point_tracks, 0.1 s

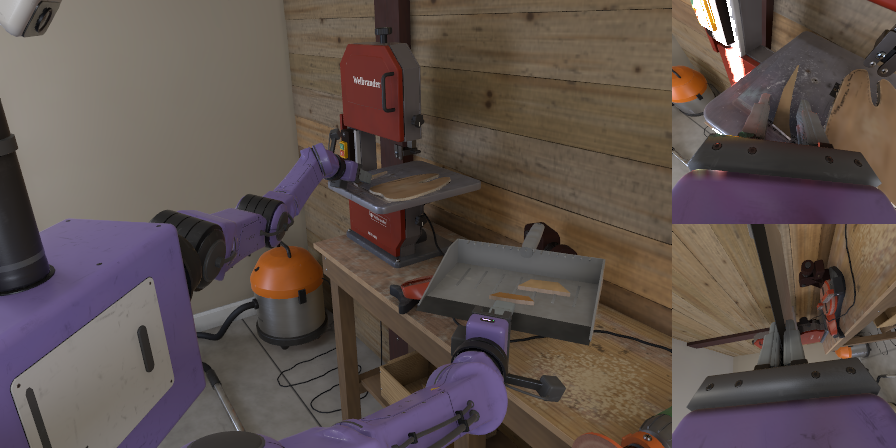R 247 132 826, 46 -34 82, 5 93 36, 8. L 66 -128 1532, 54 11 83, 82 16 -55, 39. Camera 714, -7 -93 -37
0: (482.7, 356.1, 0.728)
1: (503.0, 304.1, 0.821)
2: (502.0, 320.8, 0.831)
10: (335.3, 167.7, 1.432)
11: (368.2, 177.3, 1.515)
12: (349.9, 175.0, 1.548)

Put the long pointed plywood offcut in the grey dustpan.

0: (482.5, 356.3, 0.728)
1: (502.7, 305.7, 0.822)
2: (502.0, 318.2, 0.830)
10: (335.2, 167.9, 1.431)
11: (367.9, 177.5, 1.515)
12: (350.1, 175.2, 1.547)
